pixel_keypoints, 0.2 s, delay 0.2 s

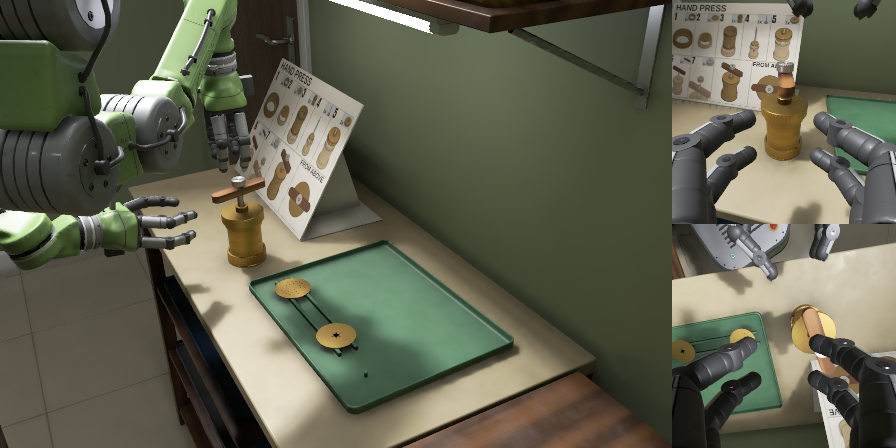R -184 -117 1170, 4 88 48, -34 -44 83, 45, tips 18 -31 146, 18 30 147, -18 30 147, -18 -30 147. L -278 -9 1206, 78 -14 62, 62 35 -70, 49, tips 19 33 147, 18 -33 147, -18 -33 147, -18 33 147. Base. Camera 683, -3 -88 -47

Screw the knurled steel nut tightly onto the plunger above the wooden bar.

R382299490395412487387390492t500500500i500501500m500501500r500500500 L272509494348506493328484496t500500500i500501500m500500500r500500500 B500500500
